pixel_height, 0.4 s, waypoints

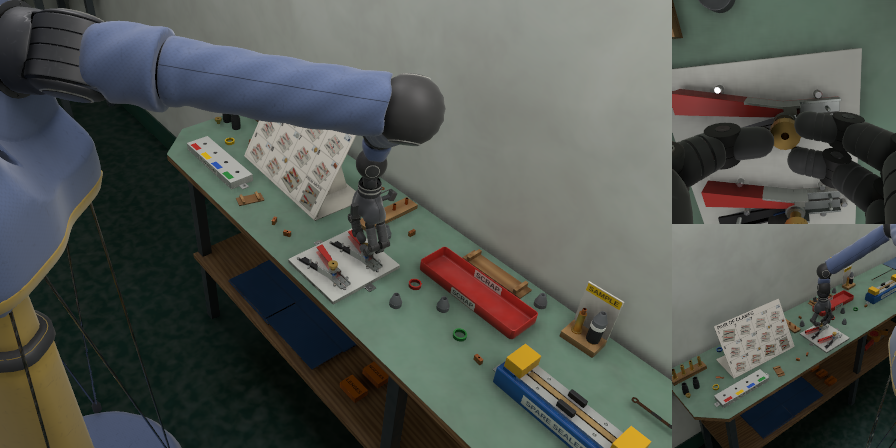R 107 1106 1285, 0 100 0, 48 0 -88, 12, tips 0 -19 159, 15 17 161, -15 14 160. Base. Camera 1163, 2 63 78, 100 -2 0

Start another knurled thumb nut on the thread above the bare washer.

R364245055500587499488t500507496i500492496m500497499 B500500500
